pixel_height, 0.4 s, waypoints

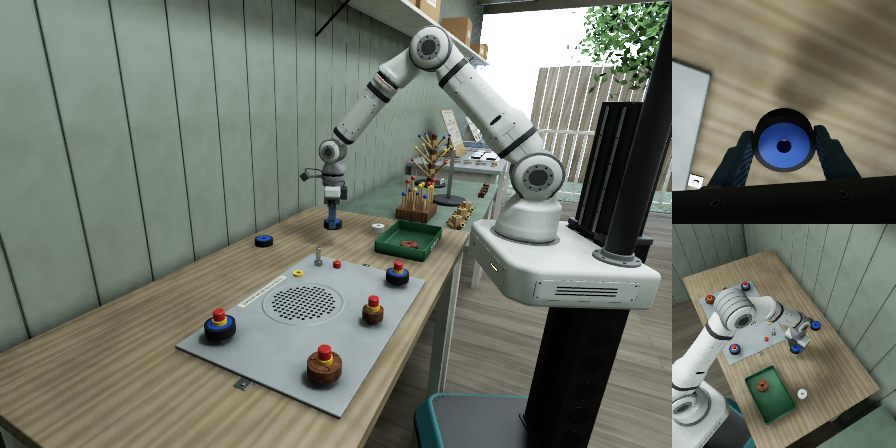R -5 374 1114, 0 100 1, 3 -1 100, 56. Base. Camera 448, 1 32 95, 100 -2 0

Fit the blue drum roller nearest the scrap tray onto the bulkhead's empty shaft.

R318235083500500500487 B500500500
